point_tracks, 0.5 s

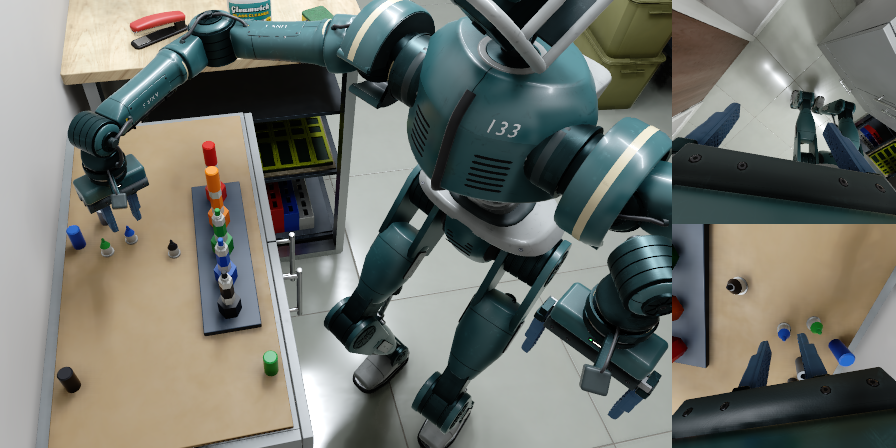R -393 -10 1113, -4 64 77, -76 48 -44, 36. L 288 182 727, -4 64 77, -71 -56 42, 110. Base. Camera 939, 4 -64 -77
0: (107.3, 172.3, 1.021)
1: (137.1, 210.6, 1.125)
2: (109.5, 224.9, 1.101)
10: (611.4, 322.1, 0.635)
11: (526.7, 338.4, 0.755)
12: (621.3, 409.7, 0.699)
base: (0.000, 0.000, 0.000)

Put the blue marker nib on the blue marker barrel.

0: (113.9, 190.5, 1.057)
1: (142.1, 225.9, 1.162)
2: (115.6, 240.1, 1.137)
10: (611.3, 322.0, 0.635)
11: (526.7, 338.4, 0.755)
12: (621.3, 409.6, 0.699)
